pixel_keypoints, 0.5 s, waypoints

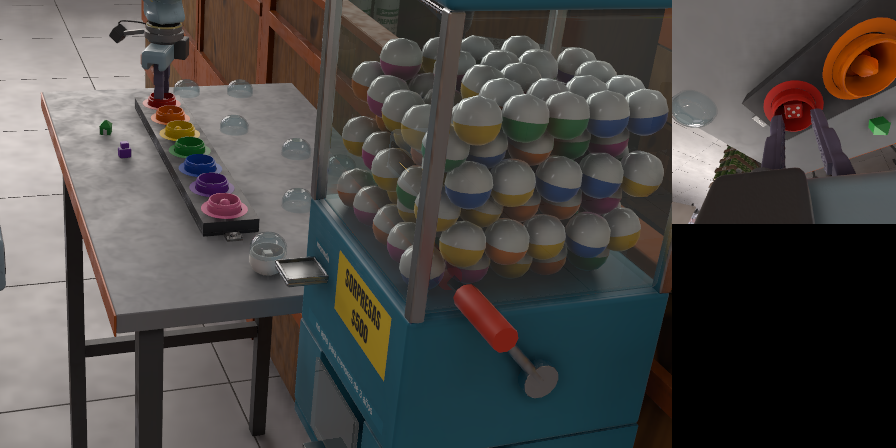R -315 -251 1969, -8 90 43, -10 42 -90, 27. Base. Camera 703, 8 -90 -43

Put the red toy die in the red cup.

R270210444273305446269318445 B500500500
